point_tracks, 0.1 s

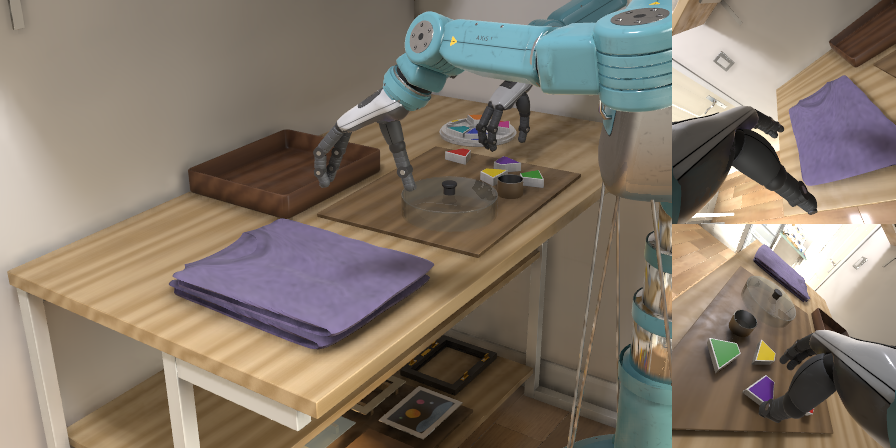R 347 -170 1904, 4 92 40, -86 23 -45, 64, tips 15 7 125, 22 86 125, 4 86 125. L 44 -62 1286, 4 91 40, 94 10 -32, 96, tips 15 12 123, 21 -106 124, 4 -106 125. Base. Camera 698, -4 -91 -40
0: (507.7, 81.6, 1.855)
1: (521.6, 135.2, 1.923)
2: (489.3, 143.2, 1.885)
3: (0.015, 0.007, 0.125)
4: (0.022, 0.086, 0.125)
5: (0.004, 0.086, 0.125)
10: (364.7, 93.3, 1.238)
11: (407.6, 181.8, 1.267)
12: (327.1, 174.4, 1.304)
13: (0.015, 0.012, 0.123)
14: (0.021, -0.106, 0.124)
15: (0.004, -0.106, 0.125)
base: (0.000, 0.000, 0.000)

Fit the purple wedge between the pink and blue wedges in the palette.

0: (508.2, 82.9, 1.856)
1: (521.9, 136.4, 1.923)
2: (489.5, 144.5, 1.885)
3: (0.015, 0.006, 0.125)
5: (0.004, 0.087, 0.125)
10: (364.8, 93.3, 1.237)
11: (407.7, 181.8, 1.267)
12: (327.2, 174.3, 1.304)
